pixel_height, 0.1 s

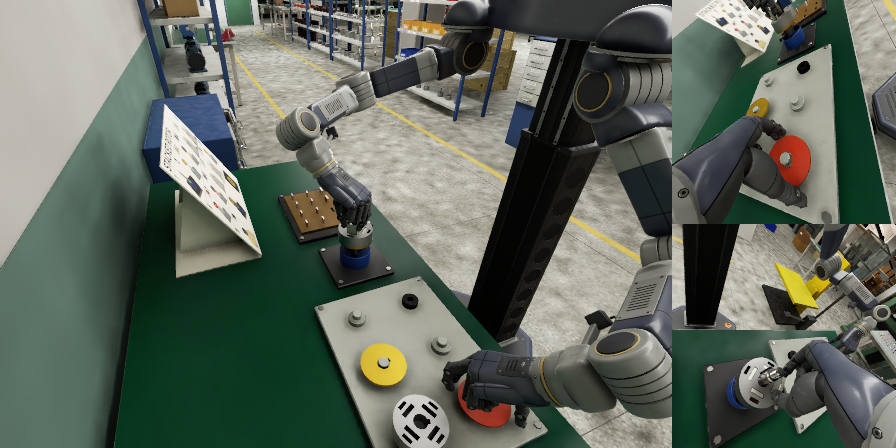R 32 442 627, 0 100 0, 91 0 -41, 9, tips 15 29 124, 15 62 125, 7 43 65, -10 42 58, -21 41 53. L 233 545 286, 0 100 0, 81 0 -59, 92, tips 15 7 125, 24 -100 126, 6 -100 125, -10 -40 66, -22 -39 60. Base. Camera 564, -1 58 82, 100 1 0

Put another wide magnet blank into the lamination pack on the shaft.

R352224121499500500491t501510497i502490497m500500499r500500499l500500499 L484398019500500500499t500500500i500501500m500499500r500500500l501500499 B500500500
